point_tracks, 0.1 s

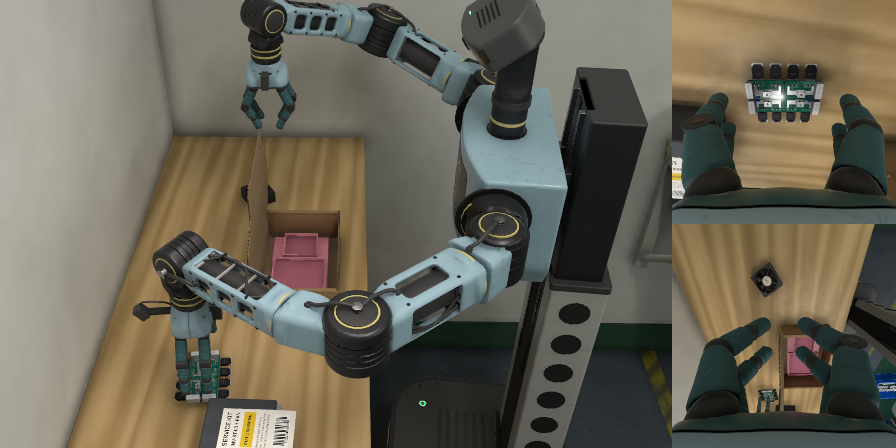R -136 -219 1557, 0 78 63, 100 2 -2, 27, tips 19 -21 132, 19 22 131, -19 22 131, -19 -22 131. L -233 224 1289, 0 78 63, -7 -63 78, 112, tips 19 66 131, 19 -66 131, -19 -66 131, -19 66 131. Base. Camera 1045, 0 -78 -63
0: (265.7, 63.7, 1.481)
1: (257.6, 116.6, 1.557)
2: (280.4, 116.9, 1.556)
3: (0.019, -0.021, 0.132)
4: (0.019, 0.022, 0.131)
5: (-0.019, 0.022, 0.131)
6: (-0.019, -0.022, 0.131)
10: (189.4, 304.7, 1.214)
11: (200.8, 326.3, 1.340)
12: (195.1, 385.4, 1.238)
13: (0.019, 0.066, 0.131)
14: (0.019, -0.066, 0.131)
15: (-0.019, -0.066, 0.131)
16: (-0.019, 0.066, 0.131)
base: (0.000, 0.000, 0.000)

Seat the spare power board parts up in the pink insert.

0: (265.7, 63.7, 1.481)
1: (257.5, 116.6, 1.557)
2: (280.5, 116.9, 1.556)
3: (0.019, -0.022, 0.132)
10: (192.4, 318.7, 1.233)
11: (203.5, 338.7, 1.360)
12: (197.6, 397.8, 1.258)
